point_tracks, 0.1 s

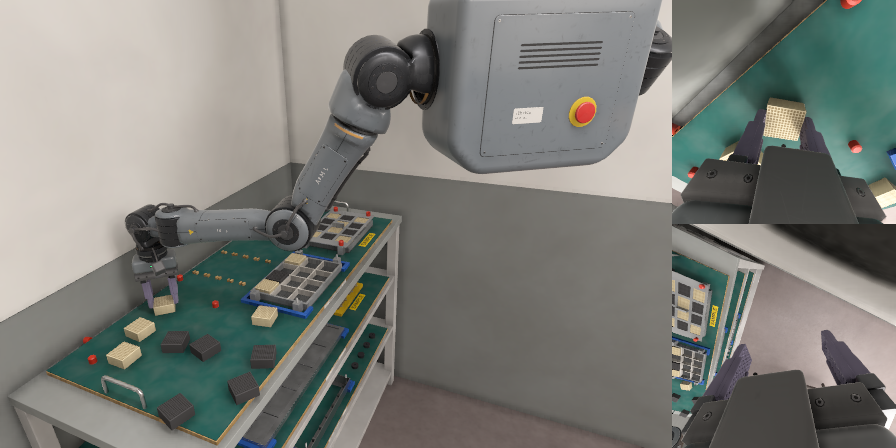R 395 -344 1355, 3 91 41, 98 -10 15, 94. L -430 187 1099, 3 91 41, 95 -15 28, 46. Base. Camera 656, -3 -91 -41
0: (467.8, 69.4, 1.305)
1: (446.4, 111.7, 1.346)
2: (481.3, 109.6, 1.364)
10: (152.7, 255.6, 1.050)
11: (176.2, 295.4, 1.108)
12: (148.0, 300.8, 1.090)
base: (0.000, 0.000, 0.000)

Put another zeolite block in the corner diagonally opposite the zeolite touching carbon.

0: (467.7, 69.4, 1.306)
1: (446.3, 111.8, 1.347)
2: (481.2, 109.6, 1.364)
10: (151.9, 248.5, 1.043)
11: (174.3, 289.2, 1.100)
12: (148.4, 294.0, 1.084)
base: (0.000, 0.000, 0.001)
